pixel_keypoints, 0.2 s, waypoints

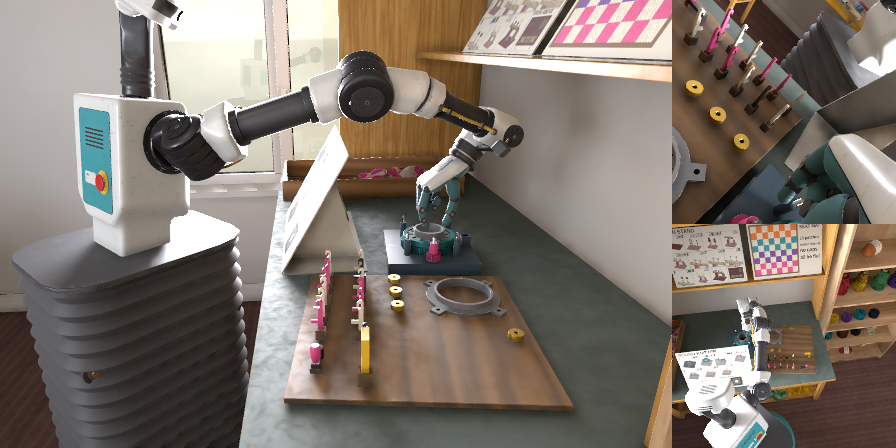R 215 -6 1048, 2 94 35, -98 9 -20, 17, tips 15 25 124, 15 69 125, 7 43 74, -10 40 66, -21 39 59. Base. Camera 477, -2 -94 -34

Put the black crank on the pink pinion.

R602413500608493501589495500t500500500i500500500m499500500r500500500l500500500 B493497500
